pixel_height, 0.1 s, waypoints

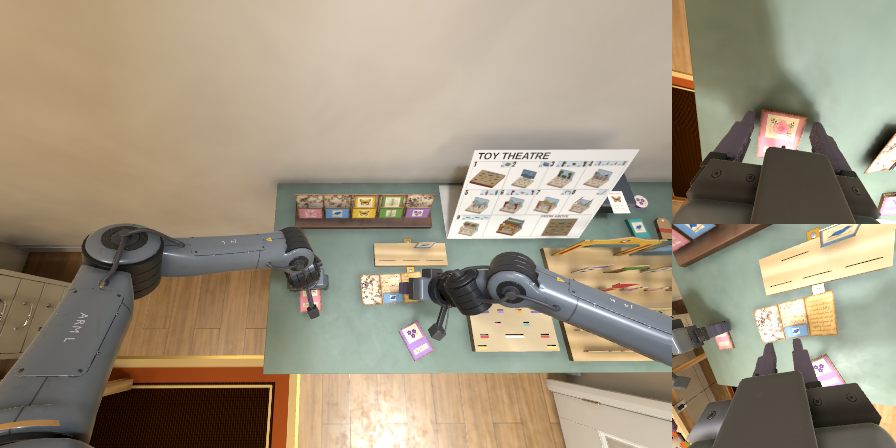R 187 754 117, -31 94 17, 95 31 1, 26. L -76 870 142, 0 100 0, 100 0 7, 80. Base. Head 0 69. Camera 890, 0 93 36, 100 0 0

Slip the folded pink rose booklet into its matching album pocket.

R408287136500500501500 L309286013500500500500 B500501500 E496500
